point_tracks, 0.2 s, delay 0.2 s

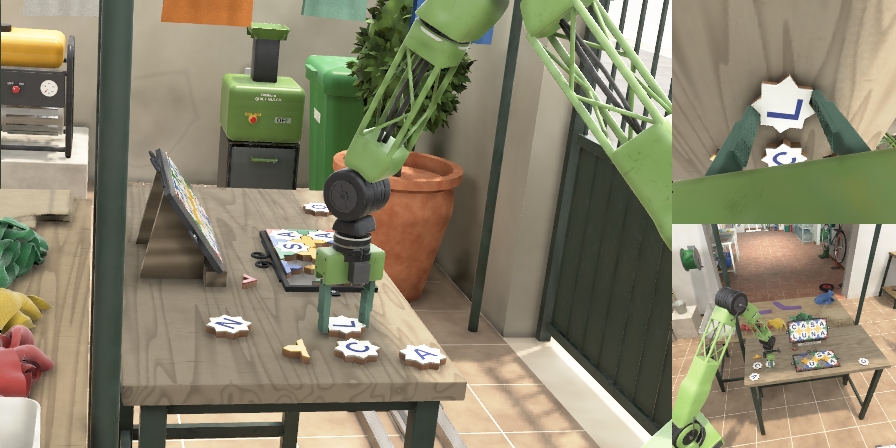R 13 176 1792, -9 95 29, 89 -5 46, 68. Base. Camera 699, 9 -95 -29
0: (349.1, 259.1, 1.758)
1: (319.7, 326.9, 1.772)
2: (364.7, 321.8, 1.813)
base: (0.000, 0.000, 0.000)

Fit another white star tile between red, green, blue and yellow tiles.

0: (351.2, 236.8, 1.766)
1: (325.1, 304.1, 1.783)
2: (363.3, 300.1, 1.819)
